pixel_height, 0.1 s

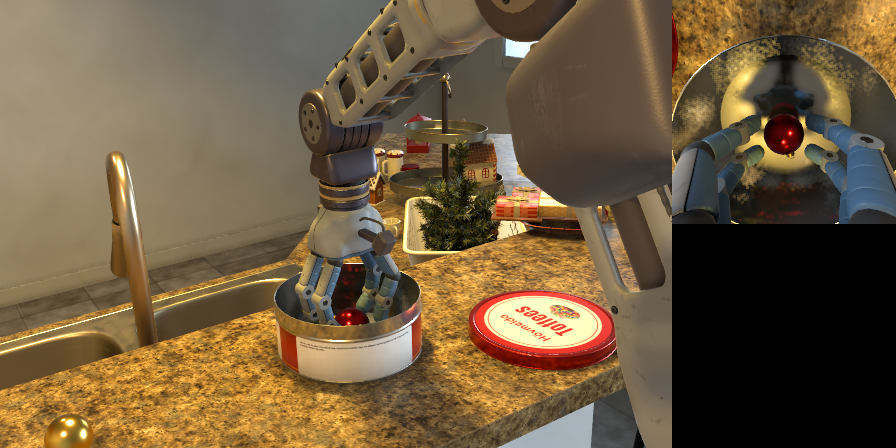R -5 433 856, 0 100 1, -83 0 -56, 46, tips 19 -31 146, 18 31 146, -18 31 146, -18 -31 146. Camera 477, -2 34 94, 100 5 0

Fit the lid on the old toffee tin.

R349285084500501500509t500494500i500506500m500506500r500494500
